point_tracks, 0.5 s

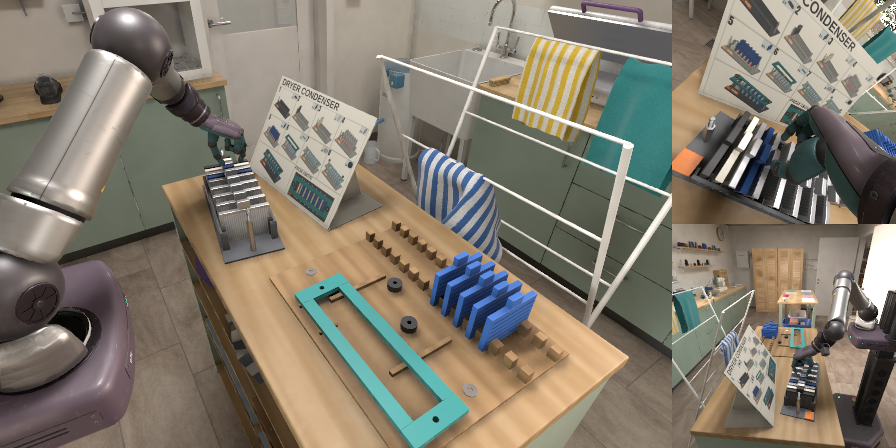R -272 -168 1076, 0 81 59, 92 -23 31, 21, tips 14 22 124, 15 71 125, 6 45 63, -10 43 56, -22 41 51. Base. Camera 639, 0 -81 -59
0: (222.9, 113.6, 1.005)
1: (222.3, 159.5, 1.069)
2: (238.1, 156.7, 1.082)
3: (0.014, 0.022, 0.124)
4: (0.015, 0.071, 0.125)
5: (0.006, 0.045, 0.063)
6: (-0.010, 0.043, 0.056)
7: (-0.022, 0.041, 0.051)
base: (0.000, 0.000, 0.000)

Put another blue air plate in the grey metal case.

0: (263.8, 116.5, 0.929)
1: (258.8, 166.2, 0.992)
2: (278.7, 162.2, 1.008)
3: (0.014, 0.015, 0.124)
4: (0.015, 0.078, 0.125)
5: (0.006, 0.044, 0.073)
6: (-0.010, 0.041, 0.062)
7: (-0.021, 0.039, 0.058)
